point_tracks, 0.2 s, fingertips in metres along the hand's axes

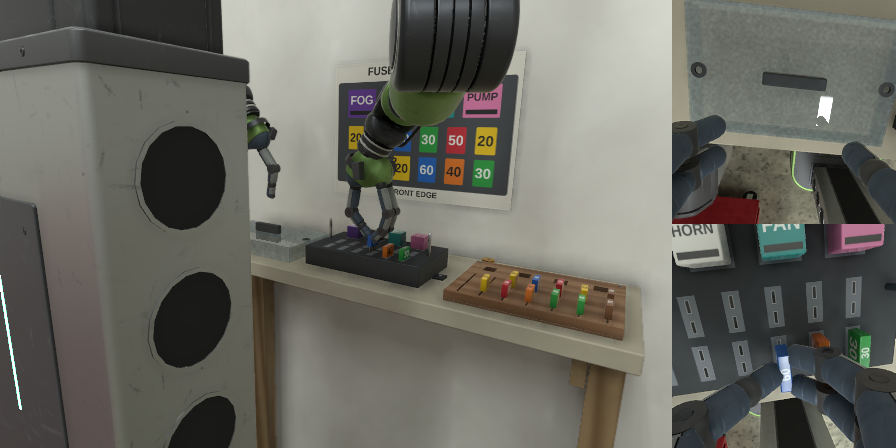R 68 16 812, 7 98 16, 83 3 -56, 2, tips 0 -9 144, 12 10 146, -12 10 146. L -179 -77 949, 0 97 25, 84 14 -53, 80, tips 0 49 145, 12 -48 147, -12 -48 147. Base. Camera 1118, 1 -98 -22
0: (367.7, 166.6, 0.793)
1: (366.6, 231.5, 0.818)
2: (376.9, 231.9, 0.805)
3 thumb: (0.000, -0.009, 0.144)
4 index: (0.012, 0.010, 0.146)
5 middle: (-0.012, 0.010, 0.146)
10: (249.7, 131.1, 0.918)
11: (269.9, 189.9, 0.922)
12: (235.8, 185.4, 0.976)
13 thumb: (0.000, 0.049, 0.145)
14 index: (0.012, -0.048, 0.147)
15 middle: (-0.012, -0.048, 0.147)
base: (0.000, 0.000, 0.000)

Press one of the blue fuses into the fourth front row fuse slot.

0: (366.5, 168.1, 0.794)
1: (366.6, 232.9, 0.818)
2: (376.0, 233.2, 0.806)
3 thumb: (0.000, 0.018, 0.127)
4 index: (0.012, -0.016, 0.132)
5 middle: (-0.012, -0.016, 0.131)
10: (249.7, 131.1, 0.919)
11: (270.0, 190.0, 0.923)
12: (235.8, 185.4, 0.976)
13 thumb: (0.000, 0.049, 0.146)
